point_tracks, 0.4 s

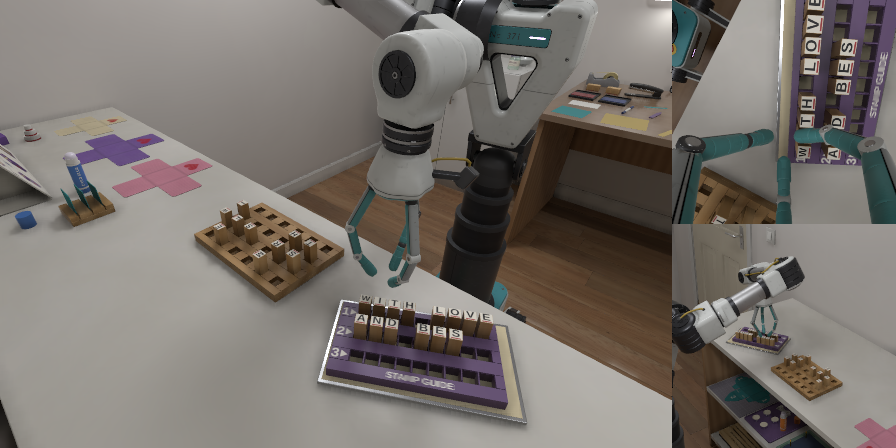R 76 71 581, -4 82 57, -64 41 -65, 26, tips 0 -19 200, 17 10 199, -17 10 200. Base. Camera 477, 0 -83 -56
0: (395.6, 202.6, 0.513)
1: (393.6, 262.8, 0.596)
2: (376.7, 277.8, 0.566)
3: (0.000, -0.019, 0.200)
4: (0.017, 0.010, 0.199)
5: (-0.017, 0.010, 0.200)
base: (0.000, 0.000, 0.000)

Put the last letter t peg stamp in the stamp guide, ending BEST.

0: (359.7, 187.4, 0.549)
1: (356.0, 243.9, 0.636)
2: (354.6, 261.9, 0.598)
